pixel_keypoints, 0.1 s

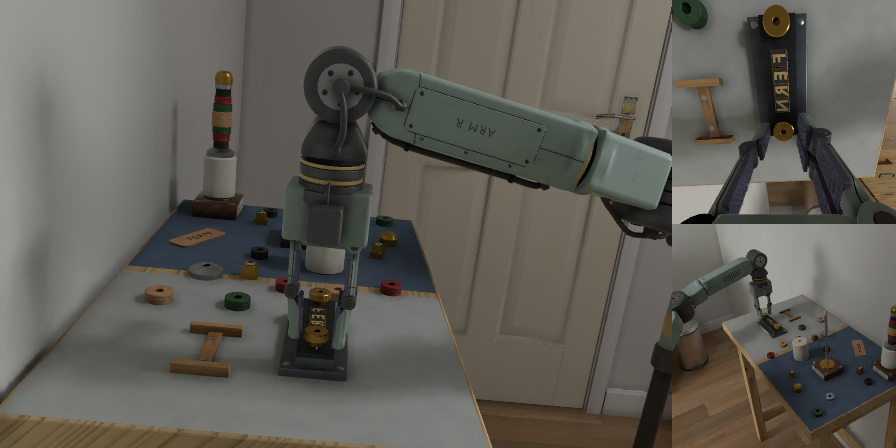R -19 102 714, -9 96 28, 99 11 -4, 34. Base. Camera 1219, 9 -95 -28

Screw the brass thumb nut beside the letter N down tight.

R491480500457647483505640517 B500500500
